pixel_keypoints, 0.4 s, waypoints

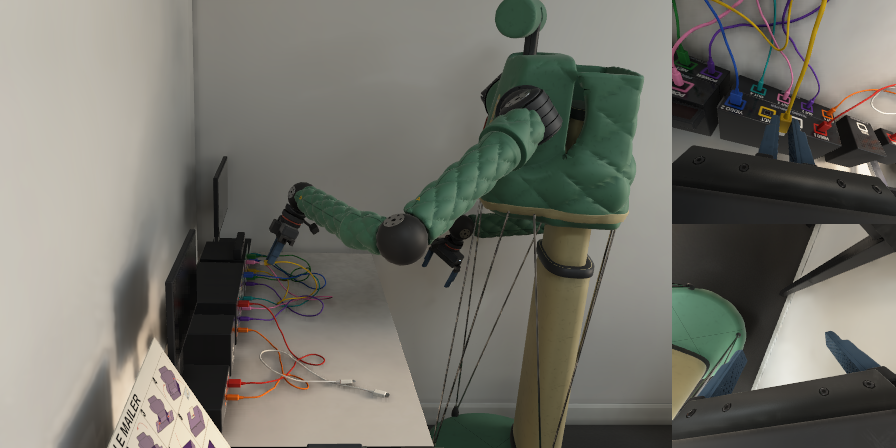R 365 182 2409, -35 82 46, -59 -57 57, 110. L -191 104 1955, -46 87 16, 24 30 -93, 14. Base. Camera 889, 4 -95 -31

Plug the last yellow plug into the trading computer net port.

R613534500611589500587557500 L443499502424552510425548503 B500500500
